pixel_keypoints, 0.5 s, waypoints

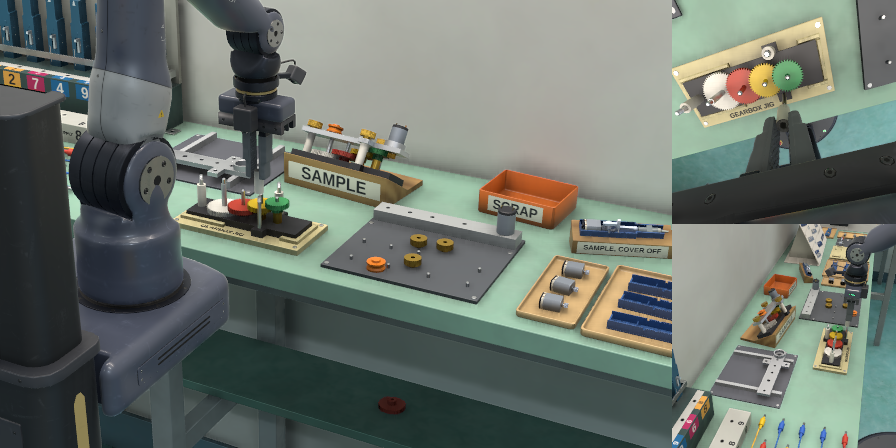R -122 -85 1750, -1 91 42, 89 20 -40, 13. Base. Camera 782, 1 -91 -42

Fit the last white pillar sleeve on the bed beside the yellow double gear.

R420317502416424500427427503 B500500500
